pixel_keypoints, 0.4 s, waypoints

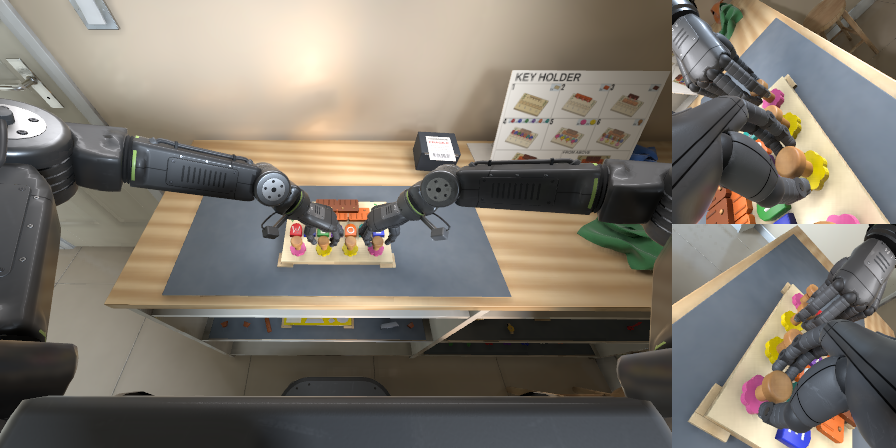R 100 40 596, 1 59 81, -100 -3 4, 28, tips 13 18 104, 20 59 105, 5 59 105, -9 35 48, -19 35 44. L -30 40 599, -1 58 81, -100 -1 -1, 29, tips 13 -18 105, 20 -60 105, 6 -60 106, -8 -34 51, -18 -33 46. Base. Head 0 54. Camera 572, 0 -59 -81

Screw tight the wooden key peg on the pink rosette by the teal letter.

R548477497550516514531532482t500500500i500500500m500500501r500500504l501498504 L486476497479531486495519507t500500500i500500500m500500500r500500502l500500501 B500500500 E501500
